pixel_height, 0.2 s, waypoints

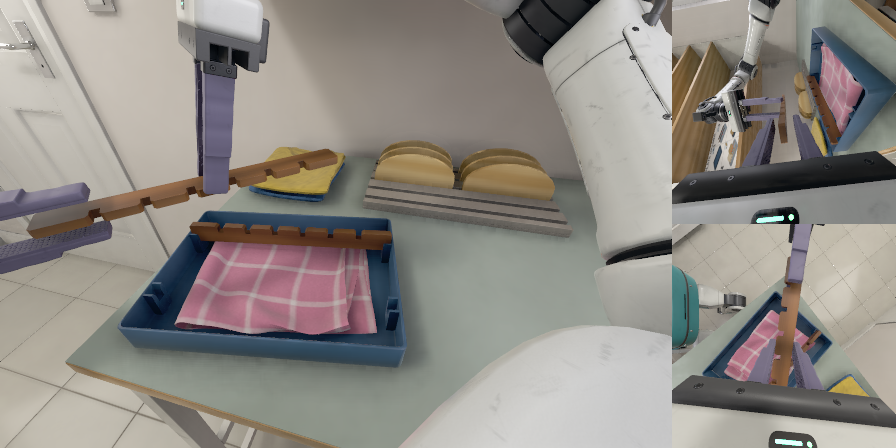R -141 151 286, -23 97 -12, -49 0 87, 31. L -251 164 226, 87 0 49, 0 100 0, 34. Base. Head -37 38. Camera 333, 0 61 79, 100 0 0

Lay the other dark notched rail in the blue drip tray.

R211173182500500500490 L087212169500500500500 B500500500
